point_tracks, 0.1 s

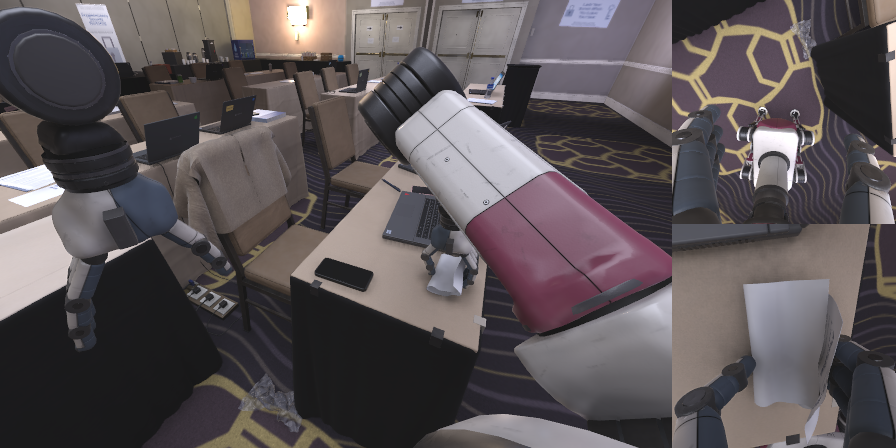R 288 126 702, 12 86 50, 89 13 -44, 60, tips 0 -40 145, 23 38 147, 0 37 147, -23 40 147. L -213 80 330, 0 83 55, 80 -33 50, 126, tips 0 76 145, 23 -74 147, 0 -74 147, -23 -74 147. Camera 519, 0 -83 -55
0: (451.4, 232.9, 0.642)
1: (431.1, 268.9, 0.720)
2: (464.3, 275.3, 0.685)
3: (0.000, -0.040, 0.145)
4: (0.023, 0.038, 0.147)
5: (0.000, 0.037, 0.147)
6: (-0.023, 0.040, 0.147)
10: (114.5, 202.9, 0.264)
11: (219.9, 264.7, 0.367)
12: (82.7, 320.5, 0.294)
13: (0.000, 0.076, 0.145)
14: (0.023, -0.074, 0.147)
15: (0.000, -0.074, 0.147)
16: (-0.023, -0.074, 0.147)

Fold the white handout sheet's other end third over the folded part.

0: (451.5, 233.0, 0.642)
1: (430.7, 268.9, 0.720)
2: (464.8, 275.4, 0.685)
3: (0.000, -0.043, 0.145)
4: (0.023, 0.042, 0.147)
5: (0.000, 0.041, 0.147)
6: (-0.023, 0.041, 0.147)
10: (114.8, 202.8, 0.264)
11: (220.1, 264.7, 0.367)
12: (82.9, 320.4, 0.294)
